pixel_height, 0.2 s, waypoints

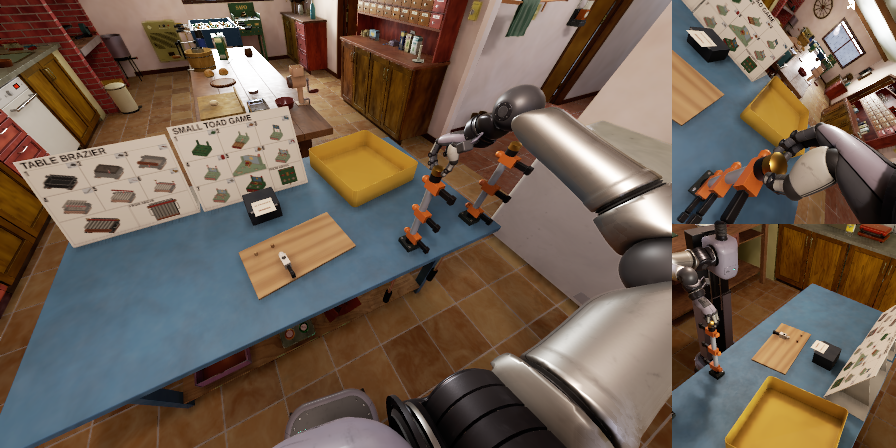R 261 334 478, 1 100 -2, -37 2 93, 23, tips 13 22 104, 20 57 105, 5 58 105, -8 34 50. Base. Head -15 49. Camera 657, 0 75 66, 100 0 0

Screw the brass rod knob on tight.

R438167324502571501485t501513497i499492498m500494498r500500499 B500500500
